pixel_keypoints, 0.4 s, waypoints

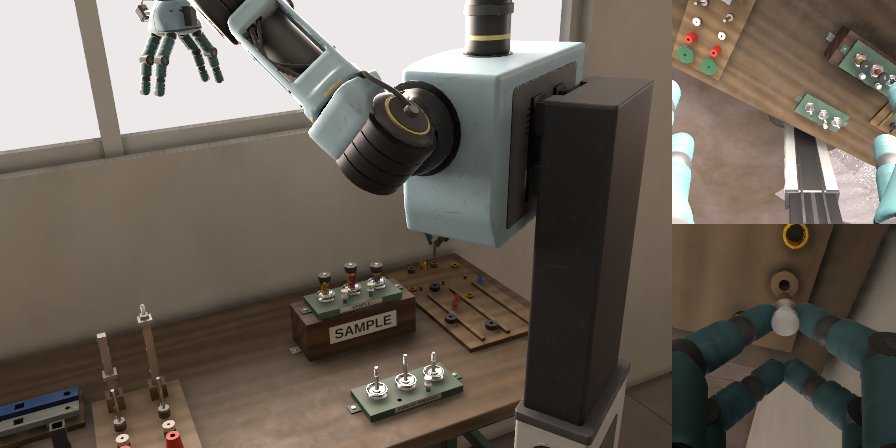R 276 40 1704, 6 93 37, -62 -26 74, 6, tips 19 -10 130, 19 12 131, -19 6 128, -19 -6 128. L -264 -246 1101, 5 93 37, 59 -33 73, 112, tips 19 66 131, 19 -66 131, -19 -66 131, -19 66 131. Base. Camera 777, -5 -93 -37

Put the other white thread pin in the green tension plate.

R599447465601514467595511463t500509496i500485494m500492496r500509496 L337177500 B500500500
